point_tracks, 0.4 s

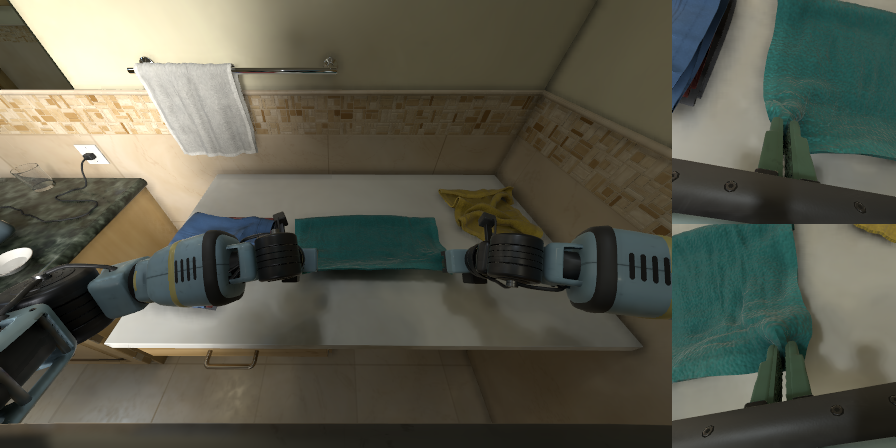R 288 99 568, -1 21 98, 100 0 1, 6. L -95 98 571, 0 21 98, 100 0 0, 4. Base. Head 0 46. Camera 1331, 0 -70 -72
0: (478.7, 260.1, 0.450)
1: (443.5, 262.3, 0.568)
2: (453.6, 262.2, 0.568)
10: (288.2, 258.9, 0.454)
11: (302.5, 261.3, 0.571)
12: (292.9, 261.3, 0.571)
base: (0.000, 0.000, 0.000)
head: (0.001, 0.798)

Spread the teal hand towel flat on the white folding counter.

0: (482.0, 284.0, 0.442)
1: (445.7, 285.0, 0.557)
2: (456.7, 285.0, 0.557)
10: (287.5, 283.1, 0.446)
11: (301.1, 284.0, 0.561)
12: (293.1, 284.0, 0.561)
